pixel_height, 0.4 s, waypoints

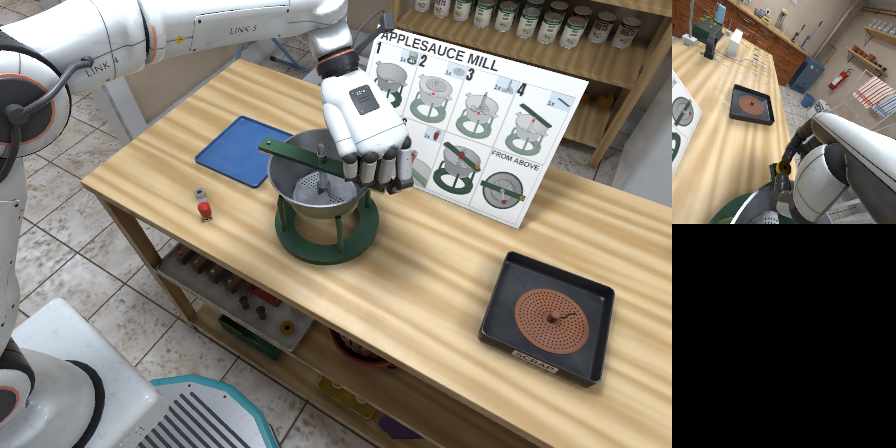R 56 547 512, 3 100 -3, 50 -4 -87, 8, tips 24 45 154, 26 85 156, 9 64 89, -15 61 79, -31 59 72. Base. Camera 729, -3 79 61, 100 3 0

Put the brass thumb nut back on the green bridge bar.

R377179183499559501492t503513495i502487493m500499500r500501499l501500501 B500500500
